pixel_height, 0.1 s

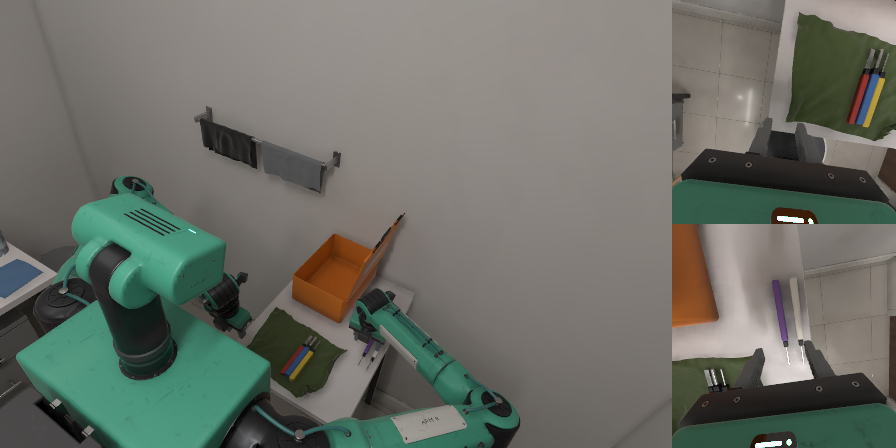R 197 991 720, 9 98 17, 88 1 -47, 59. L -190 958 705, 10 98 17, 87 0 -49, 35. Base. Camera 1063, 6 61 79, 99 -10 0

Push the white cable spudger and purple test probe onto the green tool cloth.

R372339067502500499500 L235329105 B500500500
